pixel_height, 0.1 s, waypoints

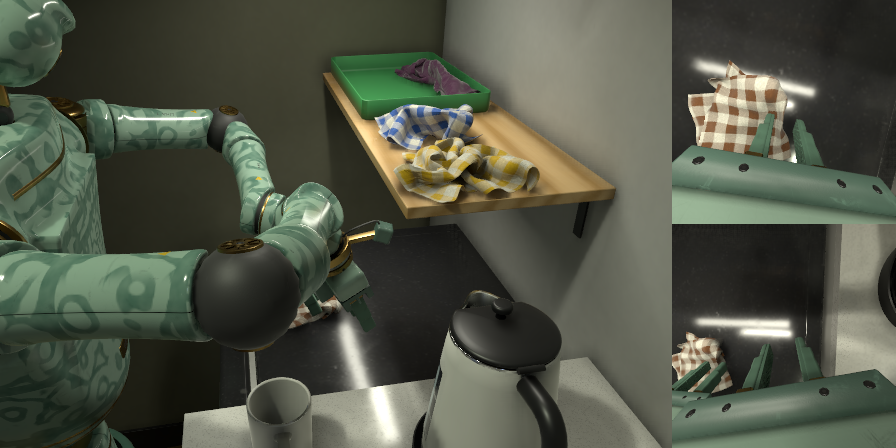R 32 552 702, 35 92 15, 41 0 -91, 32. L -51 633 844, 36 93 6, 18 0 -98, 28. Base. Camera 679, -1 48 87, 100 1 0

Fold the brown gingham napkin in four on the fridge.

R360314127500501501500 L312292061500500500500 B500500500
